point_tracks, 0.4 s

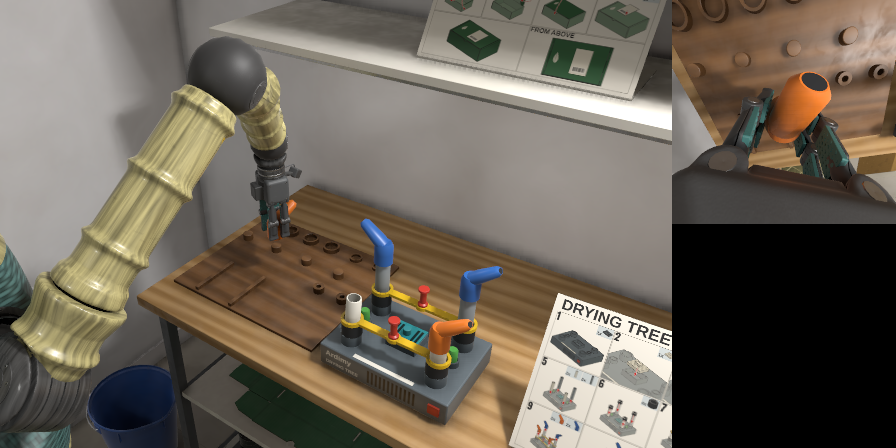R -149 7 1546, 1 84 54, 45 48 -75, 38. Camera 988, 0 -84 -54
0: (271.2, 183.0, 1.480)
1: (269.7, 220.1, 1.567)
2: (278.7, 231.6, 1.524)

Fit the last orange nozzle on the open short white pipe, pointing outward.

0: (292.2, 189.6, 1.387)
1: (284.9, 232.3, 1.462)
2: (303.5, 238.0, 1.442)
